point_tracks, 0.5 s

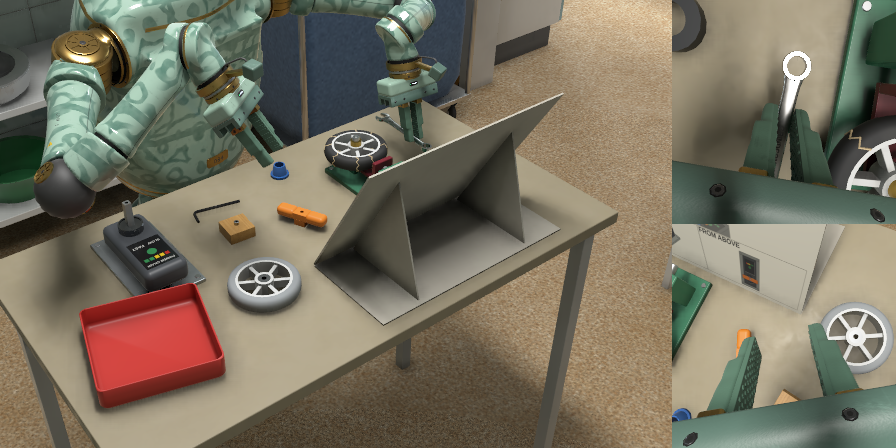R -109 -120 1450, 57 74 35, -27 58 -77, 40. L 154 -180 1761, 16 91 39, -85 33 -42, 12. Camera 1799, -1 -80 -60
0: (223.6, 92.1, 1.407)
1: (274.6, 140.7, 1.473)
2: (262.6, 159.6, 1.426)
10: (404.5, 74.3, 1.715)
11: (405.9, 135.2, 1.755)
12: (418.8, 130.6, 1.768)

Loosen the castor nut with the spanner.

0: (223.5, 92.0, 1.407)
1: (274.4, 140.7, 1.473)
2: (262.5, 159.6, 1.426)
10: (394.7, 39.1, 1.650)
11: (396.3, 102.6, 1.692)
12: (405.6, 100.4, 1.698)
